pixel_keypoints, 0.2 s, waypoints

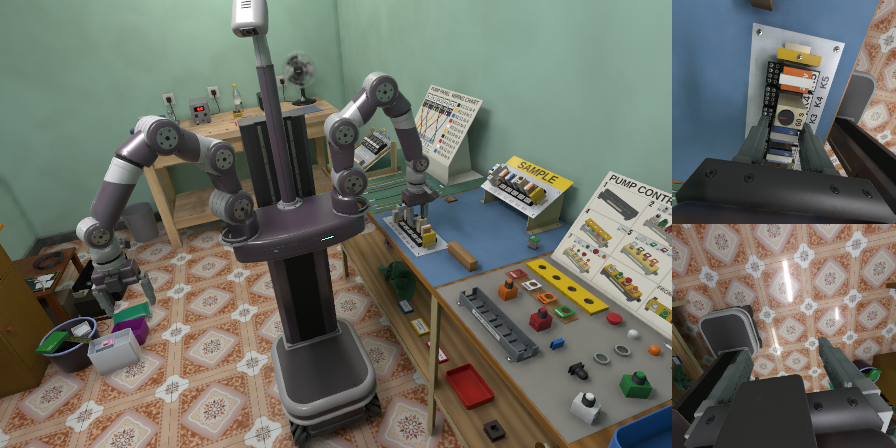R -539 211 1007, 10 86 51, -95 24 -21, 94. L 291 -14 1372, 11 86 50, -95 24 -21, 43. Base. Camera 776, -10 -86 -51

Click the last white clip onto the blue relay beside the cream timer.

R278564500 L580447500572495500587489500 B500500500
